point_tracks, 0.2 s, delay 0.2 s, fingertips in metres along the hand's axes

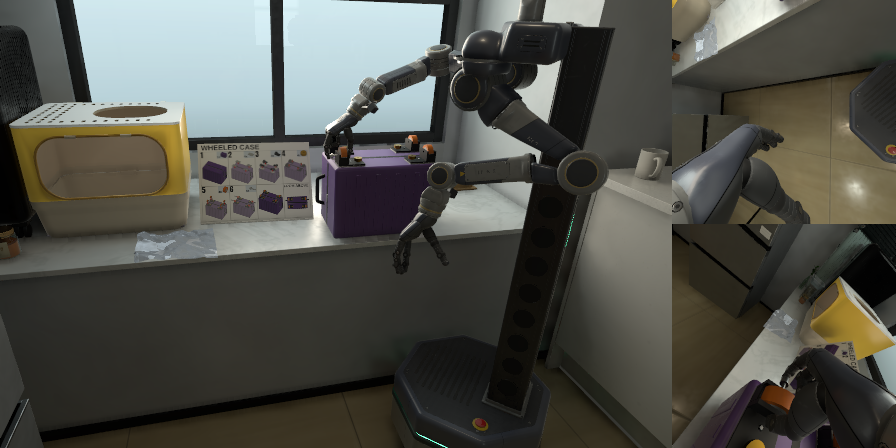R 5 -231 1538, -3 91 41, -97 7 -23, 35, tips 15 11 124, 16 77 125, 6 45 63, -10 43 56, -22 42 51. L 226 106 1191, 22 97 -5, 80 -21 -56, 96, tips 15 12 123, 21 -106 124, 4 -106 125, -13 -107 122, -28 -104 102. Base. Camera 1392, 3 -91 -41
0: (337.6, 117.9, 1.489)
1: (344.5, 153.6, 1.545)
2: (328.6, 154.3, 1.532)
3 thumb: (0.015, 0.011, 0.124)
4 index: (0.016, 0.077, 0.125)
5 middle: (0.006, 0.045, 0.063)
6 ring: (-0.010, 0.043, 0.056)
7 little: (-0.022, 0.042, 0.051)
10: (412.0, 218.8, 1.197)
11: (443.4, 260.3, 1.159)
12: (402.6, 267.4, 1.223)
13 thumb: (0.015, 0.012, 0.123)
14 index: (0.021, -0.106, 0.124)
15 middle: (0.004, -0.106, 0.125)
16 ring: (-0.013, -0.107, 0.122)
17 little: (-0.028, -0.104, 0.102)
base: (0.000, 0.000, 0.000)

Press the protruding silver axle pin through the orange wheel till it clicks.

0: (338.9, 117.5, 1.488)
1: (342.8, 153.4, 1.541)
2: (332.7, 153.8, 1.533)
3 thumb: (0.020, 0.052, 0.113)
4 index: (0.019, 0.044, 0.115)
5 middle: (0.006, 0.044, 0.063)
6 ring: (-0.010, 0.044, 0.055)
7 little: (-0.021, 0.042, 0.051)
10: (411.8, 218.8, 1.197)
11: (443.3, 260.4, 1.159)
12: (402.5, 267.5, 1.223)
